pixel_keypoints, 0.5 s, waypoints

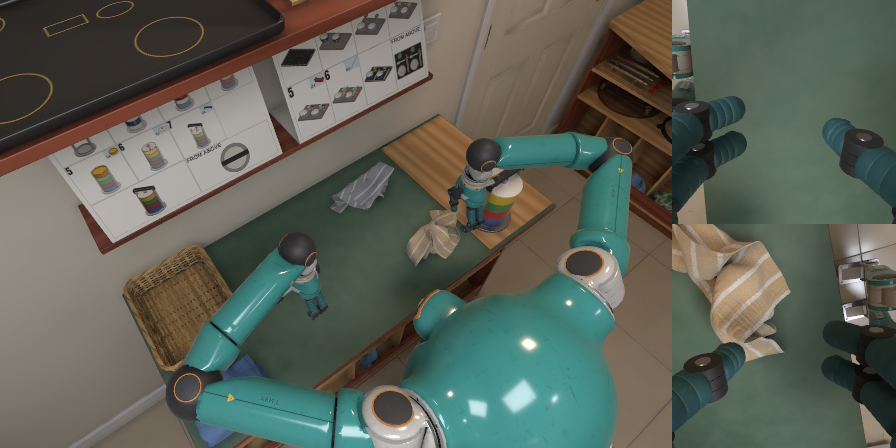R 328 -20 1139, 3 56 83, 40 76 -52, 45, tips 0 -32 145, 12 30 146, -12 30 146. L -69 181 1030, 2 55 83, -61 -65 45, 45, tips 0 32 146, 12 -30 146, -12 -30 146. Base. Camera 1148, -3 -56 -83

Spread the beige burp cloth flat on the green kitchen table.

R625465557610489554621520550t500500500i500500500m500501500 L535517596523540587542567588t500500499i500500500m500499500 B500500500
